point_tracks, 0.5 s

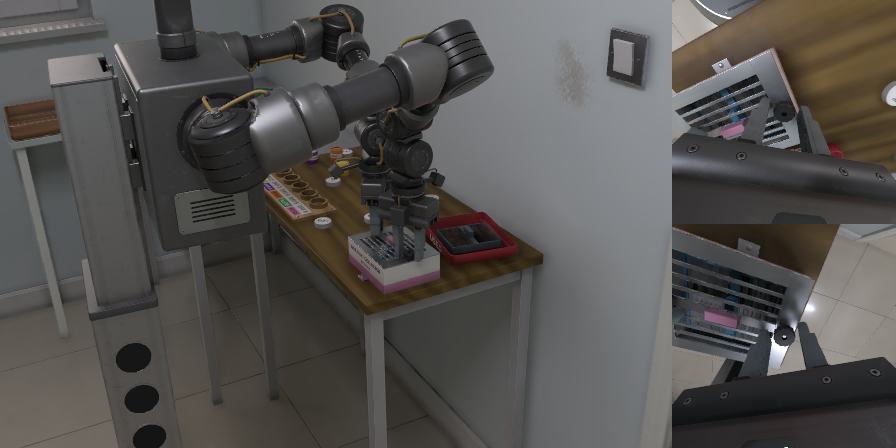R 147 57 1574, 5 90 43, 82 20 -53, 34. L 88 4 1690, 5 90 43, 19 -43 88, 35. Base. Camera 1592, -5 -90 -43
0: (407.3, 196.4, 1.523)
1: (396.4, 248.2, 1.589)
2: (420.0, 254.2, 1.560)
10: (374.4, 173.0, 1.638)
11: (377.9, 219.2, 1.714)
12: (374.2, 230.3, 1.665)
base: (0.000, 0.000, 0.000)

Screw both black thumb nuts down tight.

0: (407.4, 196.5, 1.522)
1: (395.5, 249.3, 1.584)
2: (421.1, 253.3, 1.563)
10: (374.5, 173.0, 1.638)
11: (375.8, 219.3, 1.714)
12: (376.5, 230.4, 1.665)
